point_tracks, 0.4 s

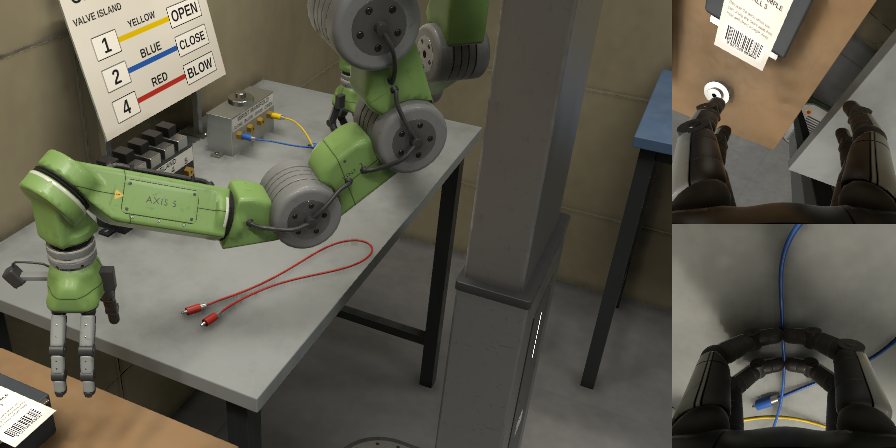R 35 -195 1929, -3 85 52, 72 38 -57, 0, tips 19 -8 132, 18 6 132, -18 7 132, -18 -8 132. L -339 171 1100, -3 85 52, -2 -52 85, 126, tips 18 74 147, 18 -74 147, -18 -74 147, -18 74 147. Base. Camera 836, 3 -85 -52
0: (351.8, 94.8, 1.866)
1: (346.6, 140.2, 1.934)
2: (352.8, 142.9, 1.923)
3: (0.019, -0.008, 0.132)
4: (0.018, 0.006, 0.132)
5: (-0.018, 0.007, 0.132)
6: (-0.018, -0.008, 0.132)
10: (75.5, 276.4, 1.038)
11: (99.8, 315.2, 1.163)
12: (73.8, 385.2, 1.038)
13: (0.018, 0.074, 0.147)
14: (0.018, -0.074, 0.147)
15: (-0.018, -0.074, 0.147)
16: (-0.018, 0.074, 0.147)
base: (0.000, 0.000, 0.000)

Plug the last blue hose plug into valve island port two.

0: (348.0, 84.1, 1.870)
1: (343.2, 129.9, 1.938)
2: (349.3, 132.4, 1.927)
3: (0.019, 0.002, 0.125)
4: (0.018, -0.009, 0.122)
5: (-0.018, -0.008, 0.122)
6: (-0.018, 0.007, 0.122)
10: (75.4, 276.0, 1.038)
11: (99.7, 314.8, 1.163)
12: (73.7, 384.7, 1.038)
